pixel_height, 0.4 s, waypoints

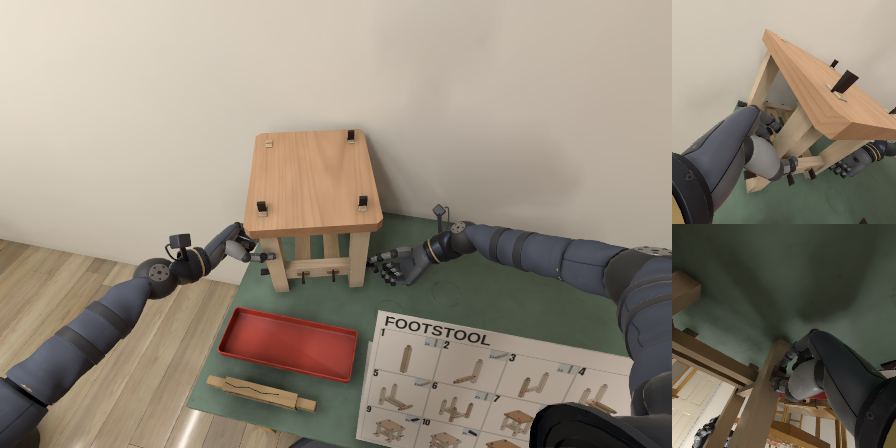R 92 666 416, -100 4 -6, 4 100 -2, 10, tips 15 29 124, 15 65 126, 6 43 74, -10 40 66, -21 39 60. L -143 563 396, 90 43 7, 7 0 -100, 21, tips 16 -23 124, 16 -73 125, 6 -45 63, -10 -43 56, -22 -42 51. Base. Head -11 51. Camera 746, 0 77 63, 100 0 0

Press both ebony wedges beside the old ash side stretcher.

R372263080500500500501t500499500i501500500m500500500r500500500l500500500 L269246182500500500516t500512500i499491500m500501509r500502506l500502504 B500500500 E500500
